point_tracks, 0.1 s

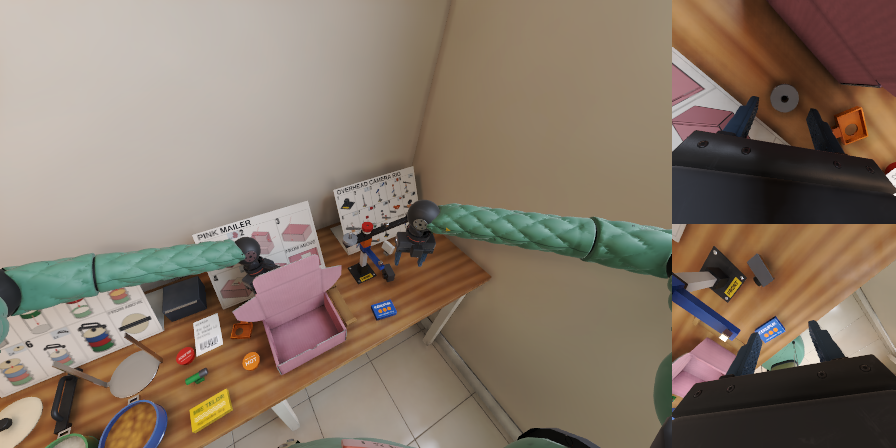R 243 127 824, 0 72 69, 100 4 -5, 66. L -237 248 889, 22 79 57, -53 59 -61, 68. Base. Camera 864, 0 -72 -69
0: (415.2, 236.1, 0.741)
1: (394.3, 260.0, 0.826)
2: (420.2, 261.2, 0.821)
10: (256.5, 268.8, 0.820)
11: (261.2, 300.8, 0.862)
12: (278.0, 282.4, 0.915)
base: (0.000, 0.000, 0.000)

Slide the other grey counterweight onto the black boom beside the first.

0: (415.2, 236.1, 0.741)
1: (394.4, 260.0, 0.826)
2: (420.2, 261.3, 0.822)
10: (256.5, 269.2, 0.821)
11: (261.3, 301.1, 0.864)
12: (278.1, 282.7, 0.917)
base: (0.000, 0.000, 0.001)
